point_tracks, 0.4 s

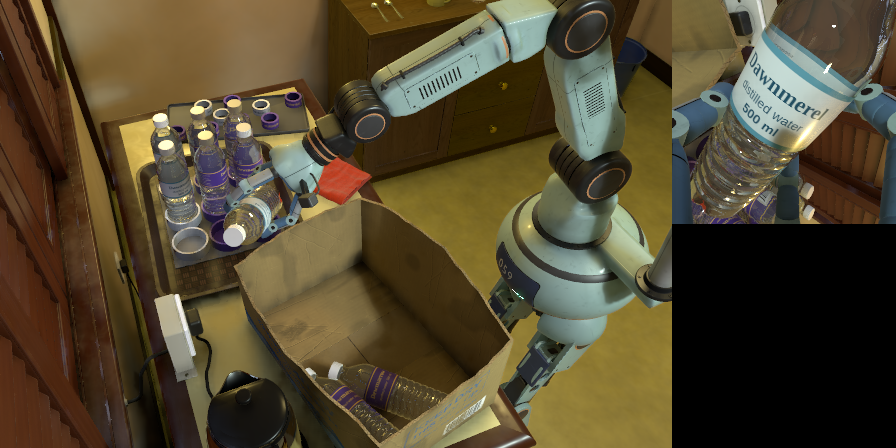R -147 -27 1045, -75 59 32, -65 -73 -18, 71, tips 0 -48 151, 41 23 147, -27 21 149. Base. Camera 1021, 0 -69 -73
0: (299.4, 162.7, 1.007)
1: (265.5, 226.6, 1.053)
2: (228.8, 186.6, 1.036)
3: (0.000, -0.048, 0.151)
4: (0.041, 0.023, 0.147)
5: (-0.027, 0.021, 0.149)
base: (0.000, 0.000, 0.000)

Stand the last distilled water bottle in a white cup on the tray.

0: (282.9, 163.0, 1.057)
1: (236.5, 216.3, 1.085)
2: (215.5, 178.4, 1.086)
3: (0.000, -0.026, 0.148)
4: (0.034, 0.009, 0.145)
5: (-0.027, 0.009, 0.147)
